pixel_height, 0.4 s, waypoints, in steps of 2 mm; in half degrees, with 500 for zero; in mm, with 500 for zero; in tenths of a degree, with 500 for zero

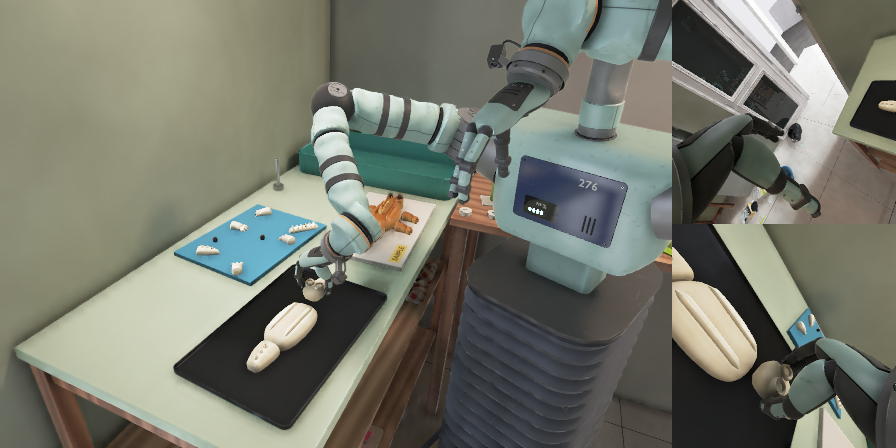R -32 563 774, 9 98 18, -88 0 47, 37, tips 13 13 105, 18 64 106, 3 61 105. L 177 208 503, 0 100 0, 74 0 67, 81, tips 13 10 103, 18 -89 104, 3 -90 105. Base. Camera 1474, 1 47 88, 100 -2 0

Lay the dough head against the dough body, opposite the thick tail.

R314290449500500500485t499507499i500496500m500497499 L482179633 B500500500
